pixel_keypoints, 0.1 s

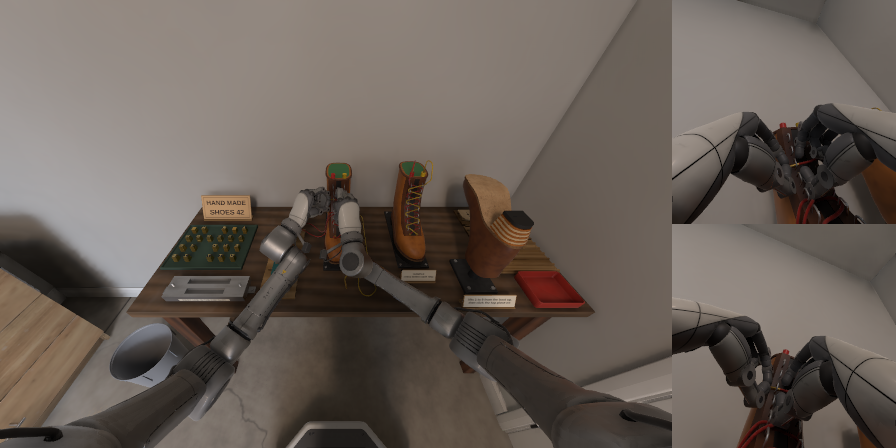R 2 -82 746, -24 -49 84, 9 -87 -48, 4, tips 17 36 122, 18 66 124, 7 46 79, -11 44 71. L -24 -83 748, 69 -24 68, 3 95 31, 0, tips 18 -42 122, 20 -56 123, 7 -48 69, -11 -46 61. Base. Head 0 42. Camera 619, 0 -74 -67

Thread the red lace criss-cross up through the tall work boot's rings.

R509487500499470503500456497t499496501i500500500m500501501r500500500 L464471500t500495498i501504498m500500500r500500500 B500500500
